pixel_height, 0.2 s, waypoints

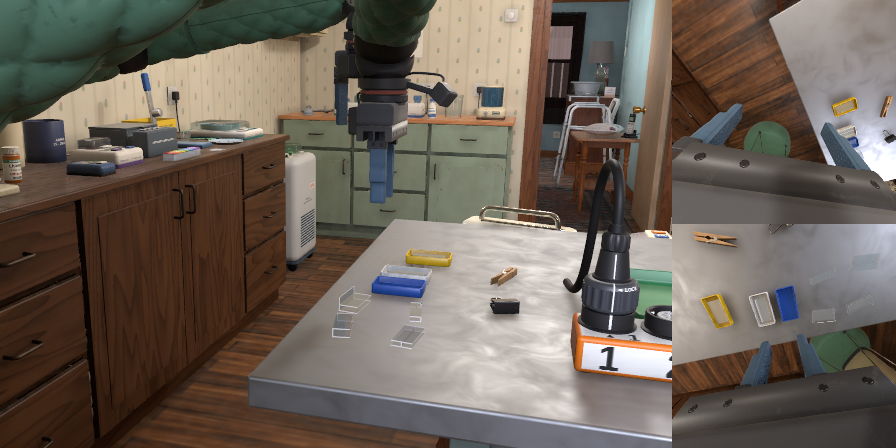R 64 163 891, 0 100 0, -28 0 -96, 36. L 47 90 1180, 0 100 0, 59 0 -81, 110. Camera 300, 0 23 97, 100 -1 0

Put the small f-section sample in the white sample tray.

done
